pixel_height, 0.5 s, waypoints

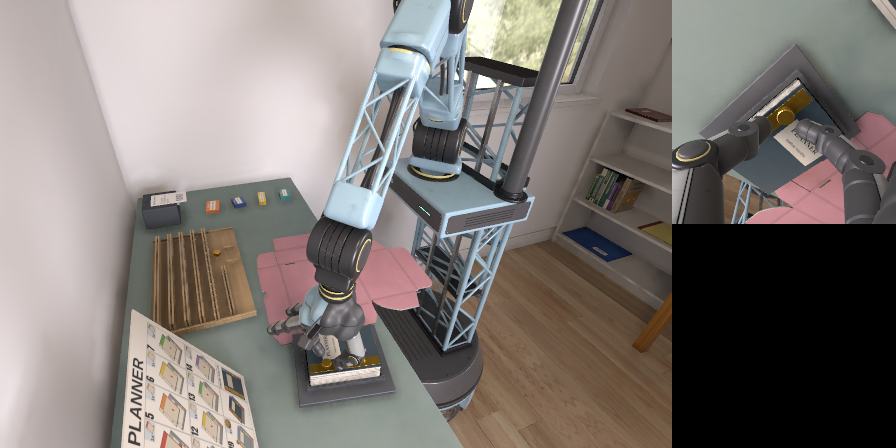R 8 621 469, -3 100 3, -83 -5 55, 24, tips 0 -25 176, 30 125 157, 0 23 178, -30 125 157. Base. Camera 717, 2 55 84, 100 -3 0

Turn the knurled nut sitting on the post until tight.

R326355094499429500501t500500500i500499500m500500500r500500500
